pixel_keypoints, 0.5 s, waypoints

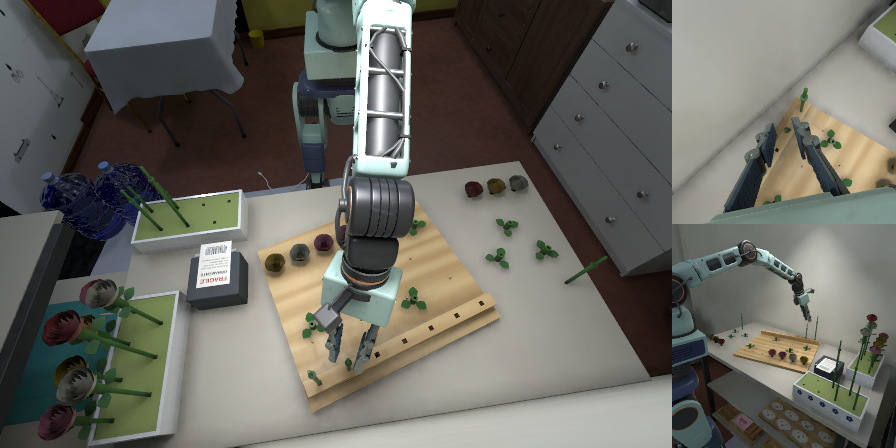R 19 211 512, -10 82 56, -94 -27 22, 30. Base. Camera 1524, -5 -53 -85

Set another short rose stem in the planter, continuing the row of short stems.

R522631585 B500500500
